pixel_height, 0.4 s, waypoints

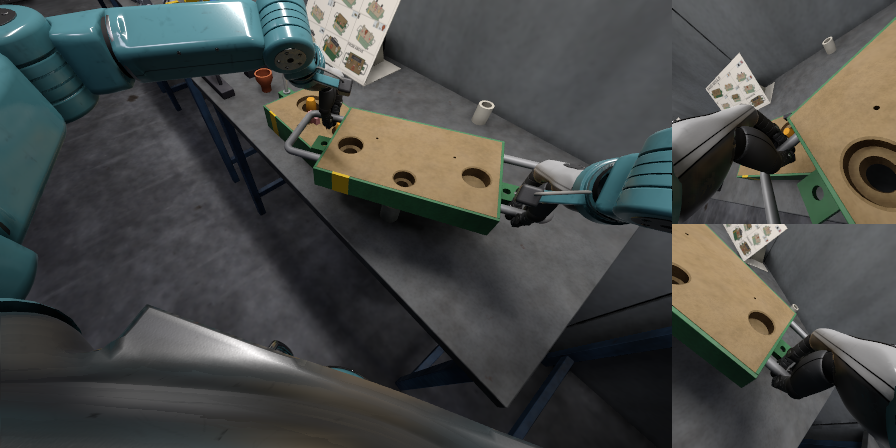R 284 342 236, -1 100 0, 36 0 93, 0, tips 16 42 123, 24 53 126, 3 48 123. L -14 345 479, -1 100 0, -36 0 -93, 0, tips 15 -44 123, 21 -53 125, 5 -48 124. Base. Camera 526, 0 84 55, 100 0 0

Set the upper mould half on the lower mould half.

R520215189500500499500t504531483i495482492m502491494 L328118188500499499500t504472485i499514493m500512492 B542578463
